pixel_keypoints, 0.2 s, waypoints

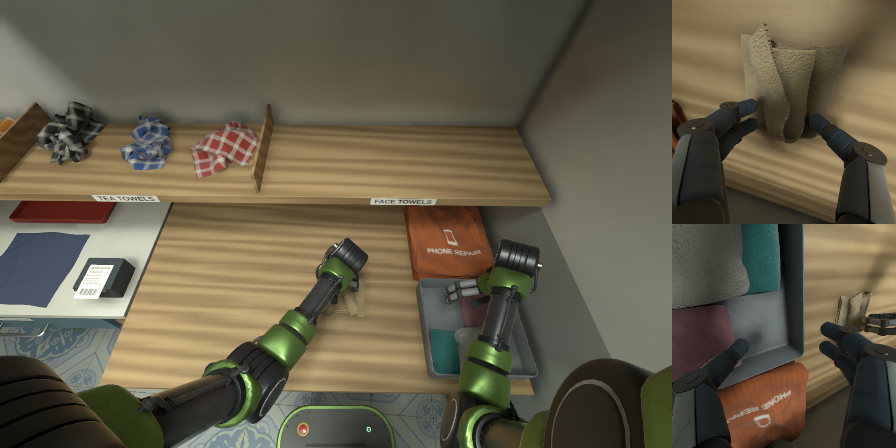R 350 209 848, -44 52 74, -90 -26 -35, 79, tips 0 -48 145, 12 47 146, -12 47 146. L 17 199 968, 24 48 84, -97 12 21, 56, tips 0 37 145, 12 -36 146, -12 -36 146. Base. Head 0 54. Camera 968, 0 -58 -81

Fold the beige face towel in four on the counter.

R661587500639616502610607498t500500500i500500500m500500500 L493574513493595510513592513t500501500i500500500m500500500 B500500500 E500500
